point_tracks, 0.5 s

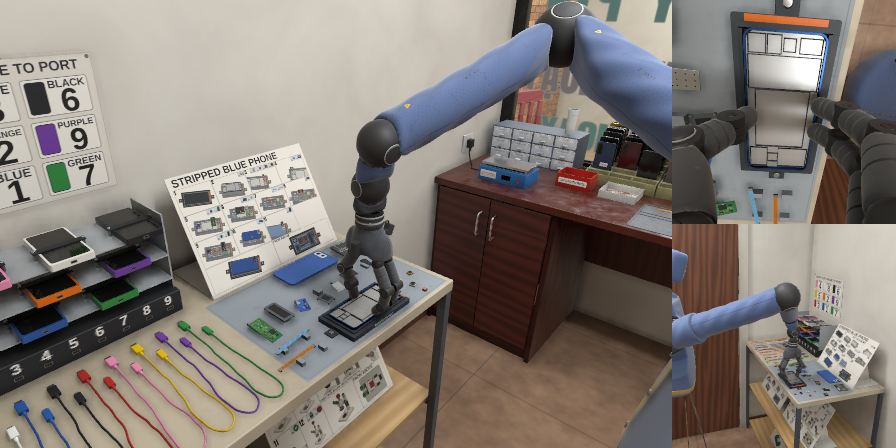R 69 162 1055, 0 91 42, 73 29 -62, 54, tips 0 -39 176, 15 38 178, -15 37 178. Base. Camera 636, -1 -91 -42
0: (367.6, 248.2, 1.004)
1: (353.7, 289.8, 1.078)
2: (379.4, 302.5, 1.032)
3: (0.000, -0.039, 0.176)
4: (0.015, 0.038, 0.178)
5: (-0.015, 0.037, 0.178)
base: (0.000, 0.000, 0.000)

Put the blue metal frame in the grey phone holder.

0: (367.4, 250.3, 1.007)
1: (356.1, 293.0, 1.076)
2: (376.5, 303.1, 1.039)
3: (0.000, -0.031, 0.175)
4: (0.015, 0.032, 0.177)
5: (-0.015, 0.031, 0.177)
